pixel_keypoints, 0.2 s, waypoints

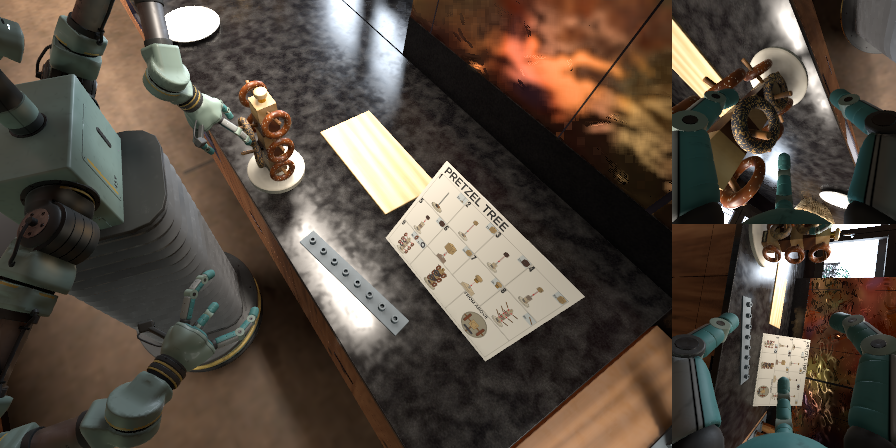R -224 152 742, 39 -60 70, 59 -42 -69, 112, tips 0 -64 147, 56 32 147, -56 31 147. L -291 -241 1003, 30 30 91, -79 62 5, 112, tips 0 64 146, 56 -32 147, -55 -31 147. Base. Camera 1888, 1 -50 -87

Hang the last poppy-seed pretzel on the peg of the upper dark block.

R349686500378624497401598503t500500500i501500500m499500500 L356320467365389465406340469t500500500i501500500m499500500 B500500500
